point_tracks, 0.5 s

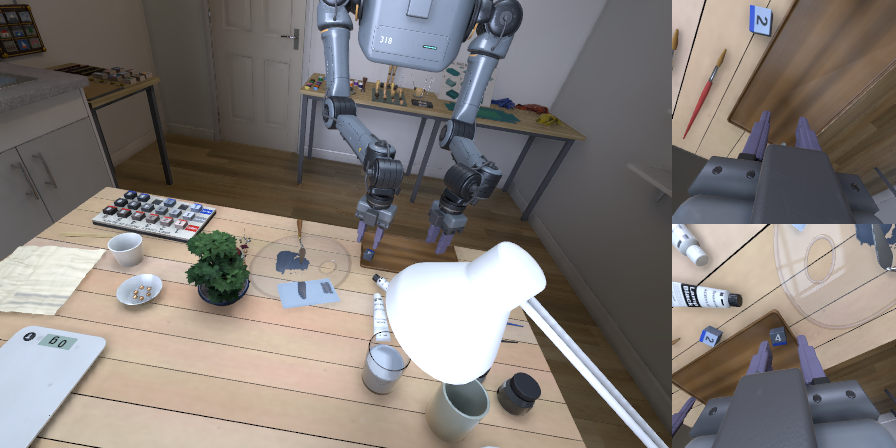R 92 45 880, -14 80 58, -88 -37 29, 38. L 288 58 903, -13 80 59, -32 -59 74, 38. Base. Camera 616, 13 -79 -59
0: (377.0, 203.1, 0.810)
1: (377.2, 242.9, 0.871)
2: (358.3, 235.0, 0.889)
10: (449.2, 208.6, 0.833)
11: (429.5, 236.7, 0.925)
12: (440.8, 249.6, 0.882)
base: (0.000, 0.000, 0.000)

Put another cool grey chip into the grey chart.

0: (378.1, 216.0, 0.832)
1: (378.2, 253.8, 0.894)
2: (359.6, 246.0, 0.911)
10: (449.1, 208.5, 0.833)
11: (429.5, 236.6, 0.925)
12: (440.8, 249.5, 0.882)
